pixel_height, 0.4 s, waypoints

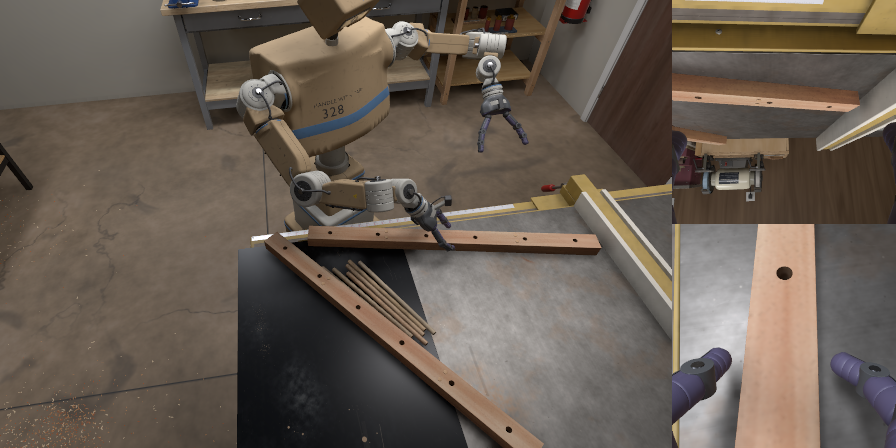R 309 947 785, 67 74 -4, -6 0 -100, 66, tips 0 -43 146, 0 39 147. L 497 820 1043, 18 64 -74, 97 0 23, 126, tips 0 75 146, 0 -74 147. Base. Camera 987, -1 75 66, 100 2 0

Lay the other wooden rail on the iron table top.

R451224088500500500499t500502500i500502500 L502143167i500500500 B500500500
